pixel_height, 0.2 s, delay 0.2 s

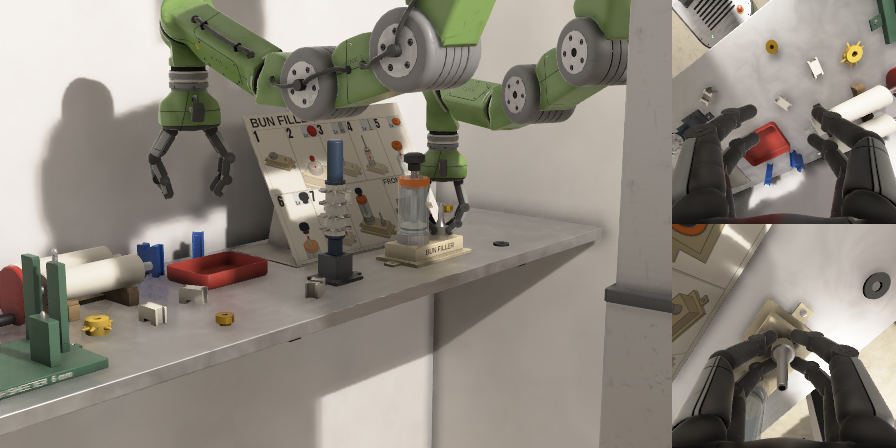R 203 413 1972, 0 100 0, 100 0 -7, 13, tips 18 -15 147, 18 14 146, -18 15 147, -18 -15 147. L -223 272 1590, 0 100 0, -96 0 -27, 60, tips 18 38 147, 18 -38 147, -18 -37 147, -18 37 147. Base. Camera 466, 0 20 98, 100 0 0

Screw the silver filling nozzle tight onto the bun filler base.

R440225052501445500500i500500500m500500500r500500500 L191186194500500500501t500500500i500500500m500500500r500500500 B500500500
